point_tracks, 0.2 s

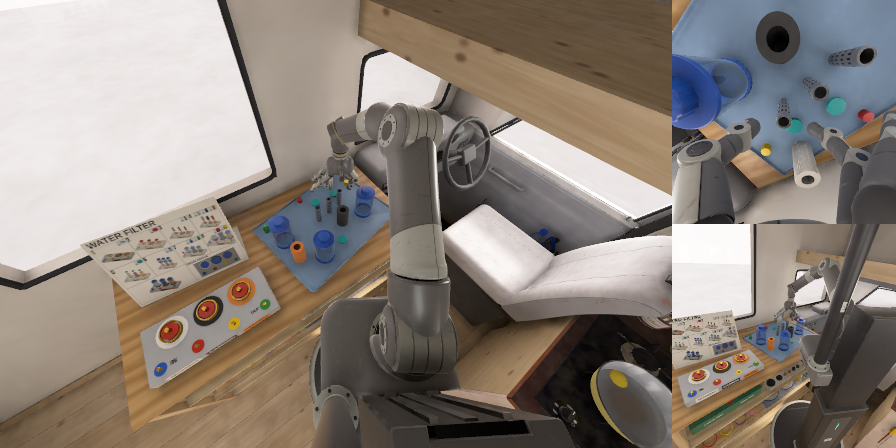R 16 -173 1023, 0 55 84, -100 2 -1, 64, tips 0 -45 176, 30 124 157, 0 42 178, -30 122 159. Base. Camera 898, 0 -55 -84
0: (338.9, 165.2, 0.923)
1: (347.6, 185.1, 1.024)
2: (329.3, 185.3, 1.023)
3: (0.000, -0.045, 0.176)
4: (0.030, 0.124, 0.157)
5: (0.000, 0.042, 0.178)
6: (-0.030, 0.122, 0.159)
base: (0.000, 0.000, 0.000)

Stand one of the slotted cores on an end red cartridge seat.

0: (338.8, 168.0, 0.938)
1: (346.4, 187.3, 1.039)
2: (330.4, 187.5, 1.038)
3: (0.000, -0.040, 0.176)
5: (0.000, 0.038, 0.178)
6: (-0.030, 0.124, 0.157)
